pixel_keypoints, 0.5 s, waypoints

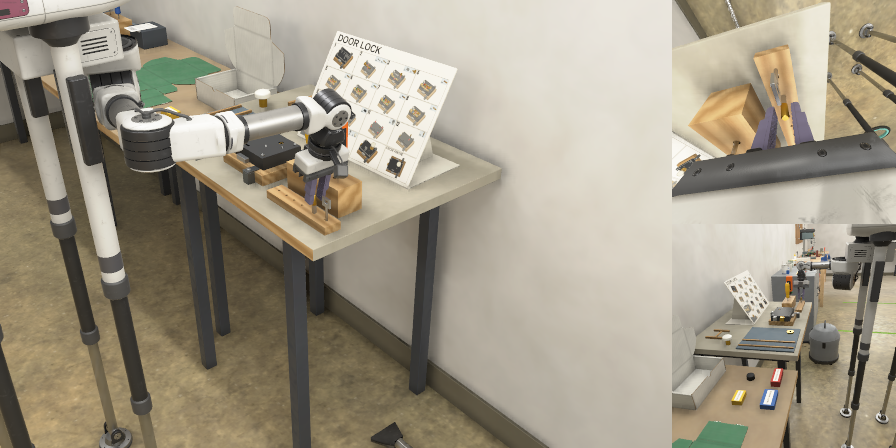R -45 -61 1562, -15 73 66, -78 32 -54, 21. Base. Camera 1691, 0 -86 -51

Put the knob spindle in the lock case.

R486391500482454496475459504 B500500500
